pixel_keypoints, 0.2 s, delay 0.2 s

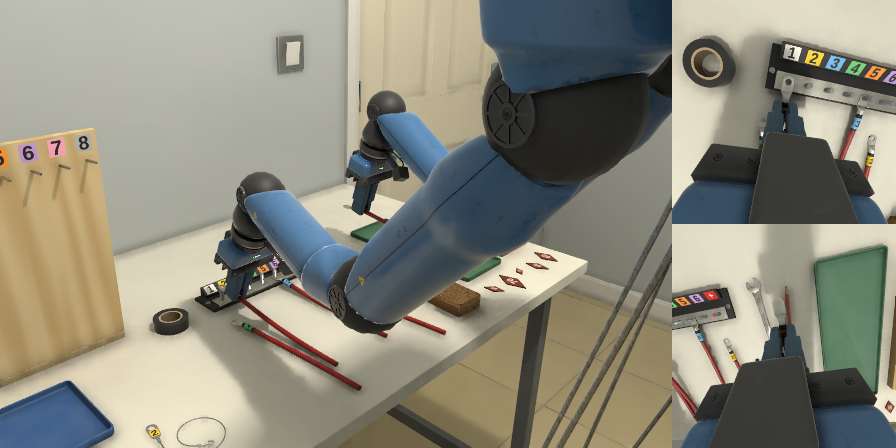R 54 -37 1312, -19 82 55, 72 -26 65, 9. L -182 121 1126, -28 75 60, 69 -28 67, 9. Camera 584, 0 -93 -38

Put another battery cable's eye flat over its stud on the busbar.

R537399500521474502528471498 L412531502403599500395605505
